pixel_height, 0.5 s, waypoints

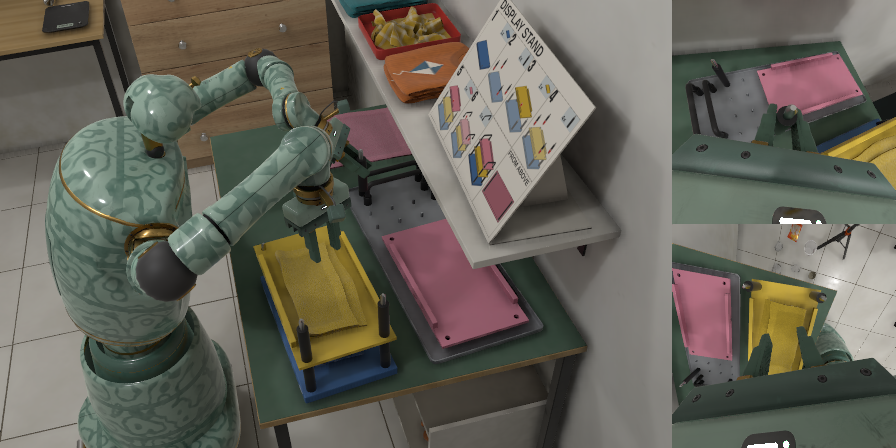R -80 894 918, 6 100 -7, -76 0 -65, 36. L -4 1004 1284, 72 68 -15, -21 1 -98, 21. Base. Camera 1237, -5 67 74, 100 7 0

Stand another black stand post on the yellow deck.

R324248344 L339186231500530500479 B500500500
